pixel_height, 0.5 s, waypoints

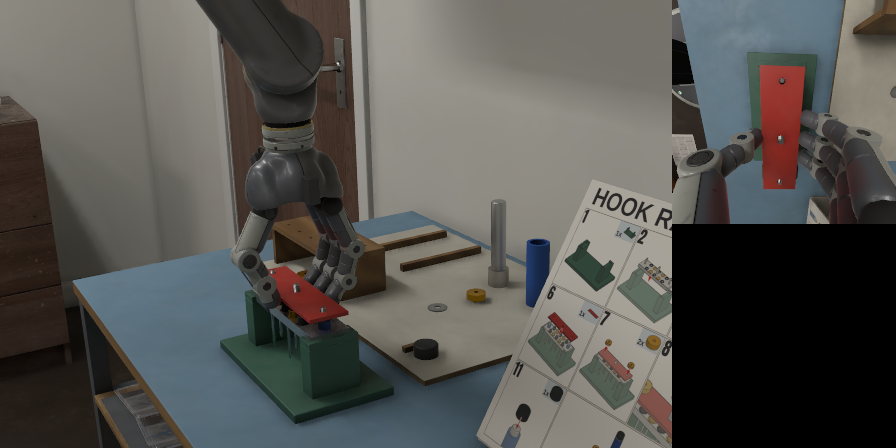R -65 426 1086, 1 100 1, 90 -1 44, 45, tips 0 -39 176, 30 28 178, 0 29 178, -30 29 178. Base. Camera 540, -2 31 95, 100 5 0

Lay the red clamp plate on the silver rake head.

R299289109500500500485t500508499i500495499m500496500r500496499
